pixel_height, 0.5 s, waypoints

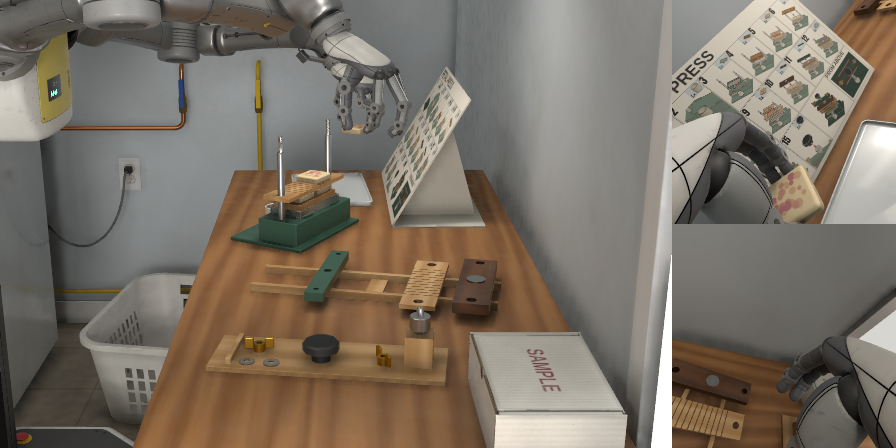R 57 337 1566, 0 100 0, 86 0 -51, 66, tips 12 10 134, 26 92 136, 7 92 135, -11 44 71. L 47 498 2297, 0 100 0, -87 0 50, 46, tips 13 -19 134, 25 -81 135, 7 -81 135, -11 -47 60. Base. Camera 639, 0 31 95, 100 0 0

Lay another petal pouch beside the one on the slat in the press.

R371123301500500500501t500500500m500500500r500500500 L355124142500500500485t500488498i499506499m500506499r500500500 B505450500
